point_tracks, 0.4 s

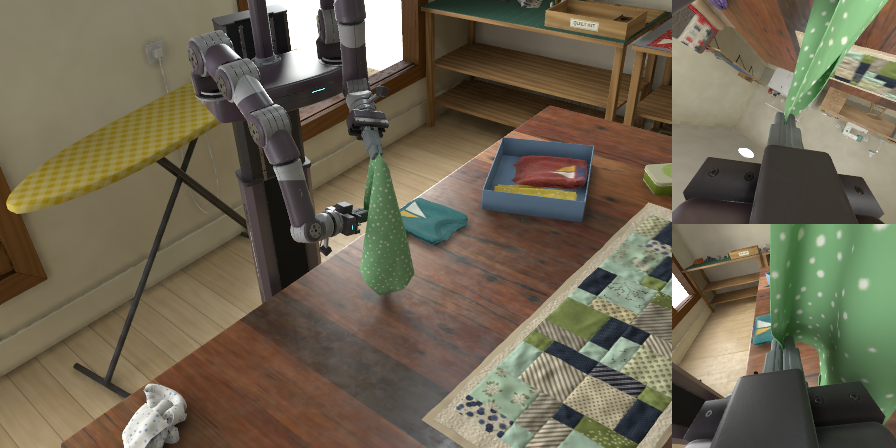R 86 -29 1829, 72 -20 67, 69 35 -64, 5. L 100 -178 1671, 21 83 -51, 92 2 40, 2. Base. Camera 1214, -9 -82 -56
0: (335.1, 221.0, 1.749)
1: (363.3, 210.9, 1.837)
2: (369.8, 214.0, 1.821)
10: (364.0, 116.0, 1.732)
11: (379.0, 152.3, 1.675)
12: (371.2, 151.8, 1.666)
base: (0.000, 0.000, 0.000)

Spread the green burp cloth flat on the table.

0: (327.3, 211.2, 1.743)
1: (360.3, 209.9, 1.824)
2: (364.7, 212.5, 1.809)
10: (364.7, 114.6, 1.730)
11: (379.6, 152.1, 1.677)
12: (372.7, 151.4, 1.668)
